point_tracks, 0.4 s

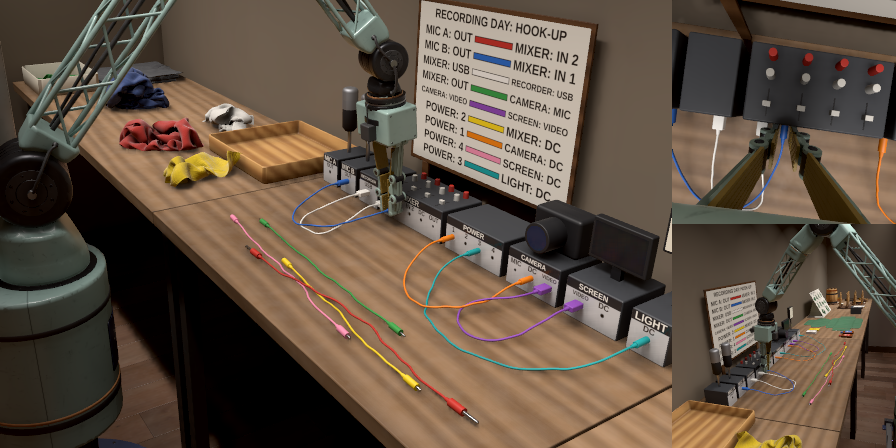R 127 -49 1709, 8 89 45, 55 34 -77, 20. Base. Camera 686, 1 -92 -40
0: (387.4, 153.6, 1.655)
1: (384.8, 199.1, 1.725)
2: (395.2, 204.6, 1.694)
base: (0.000, 0.000, 0.000)

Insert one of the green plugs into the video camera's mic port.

0: (386.7, 149.0, 1.648)
1: (383.6, 194.6, 1.719)
2: (395.1, 200.6, 1.685)
